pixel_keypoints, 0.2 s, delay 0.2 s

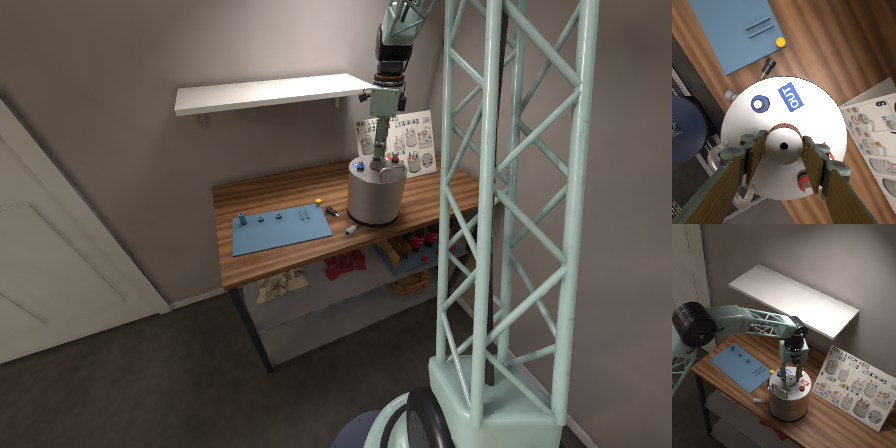R 154 -237 904, 0 75 66, 28 -63 72, 55. Camera 658, 0 -75 -66

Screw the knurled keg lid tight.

R546349499537405509546396490
